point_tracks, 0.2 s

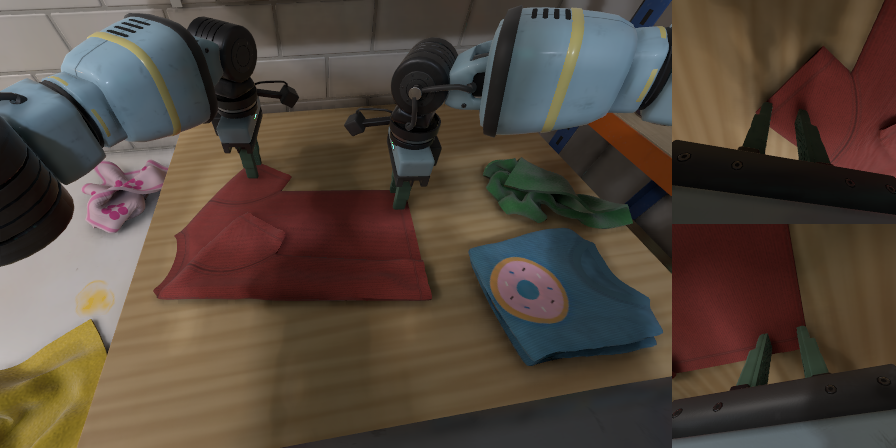R 111 -53 527, 0 62 78, -2 -78 62, 31. L -160 -114 572, -1 61 79, 0 79 -61, 28. Base. Head -9 52. Camera 1235, 0 -62 -78
0: (410.1, 136.7, 0.433)
1: (399.0, 204.2, 0.511)
2: (394.8, 183.8, 0.543)
10: (237.4, 107.7, 0.477)
11: (250.7, 173.0, 0.558)
12: (254.8, 156.6, 0.587)
base: (0.000, 0.000, 0.000)
head: (-0.150, 0.901)

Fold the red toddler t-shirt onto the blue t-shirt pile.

0: (409.8, 138.2, 0.435)
1: (398.8, 205.2, 0.513)
2: (394.6, 184.8, 0.544)
10: (238.9, 110.7, 0.482)
11: (251.7, 174.9, 0.562)
12: (255.8, 158.5, 0.592)
